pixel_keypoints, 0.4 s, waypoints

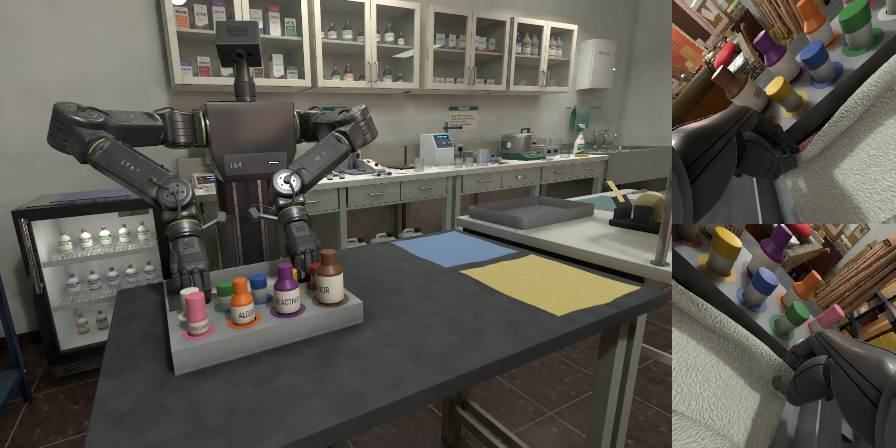R -252 140 705, 4 97 23, 44 19 -88, 0, tips 16 39 101, 18 51 105, 5 49 104, -8 34 50, -18 34 46. L -75 114 777, 4 97 22, -44 -18 88, 1, tips 13 -33 104, 22 -43 105, 5 -50 103, -8 -35 49, -18 -34 44. Base. Camera 327, -4 -97 -23

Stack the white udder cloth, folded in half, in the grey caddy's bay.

R359518500365603514368615485t497483504i502506500m500507501r500500505l500499504 L460496500460575514467585486t500512500i498486500m500489502r500501506l501501504 B500500500
